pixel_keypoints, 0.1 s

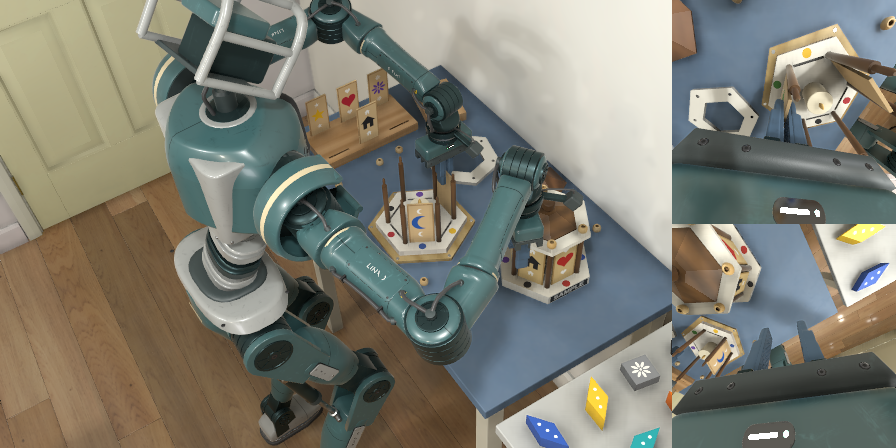R 320 49 1482, 12 66 74, 14 73 -67, 36. L 231 -100 1795, 11 67 74, -87 42 -25, 4. Base. Camera 1413, -12 -66 -74

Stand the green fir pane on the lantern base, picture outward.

R682471500 L606368502603433502609428501 B500500500
